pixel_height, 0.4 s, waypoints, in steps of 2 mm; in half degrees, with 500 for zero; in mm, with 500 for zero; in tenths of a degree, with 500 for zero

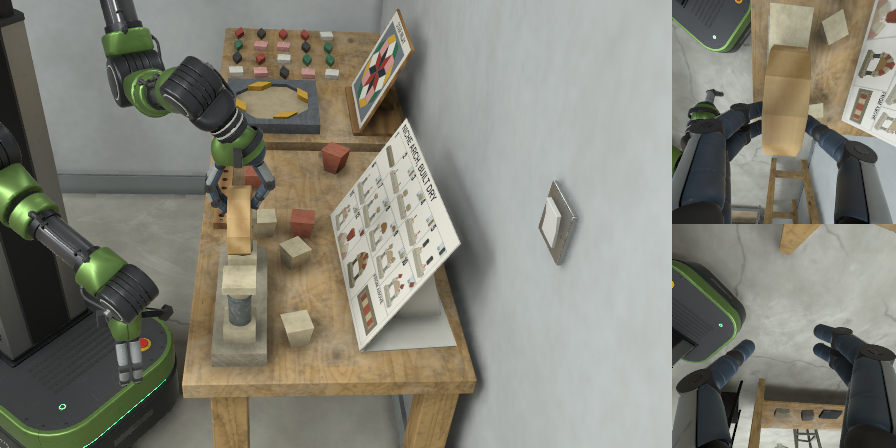R -324 1038 863, -6 99 -8, 38 -6 -92, 65, tips 0 -42 145, 12 40 146, -12 40 146. L -122 747 995, 0 100 2, 100 0 7, 35, tips 0 26 145, 12 -26 146, -12 -26 146. Base. Camera 1772, 4 62 78, 100 -7 0

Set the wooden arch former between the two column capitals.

R126362367500500500501t500500500i500500500m500500500 L239205508498500500485t500486496i500512497m500513497 B500500500
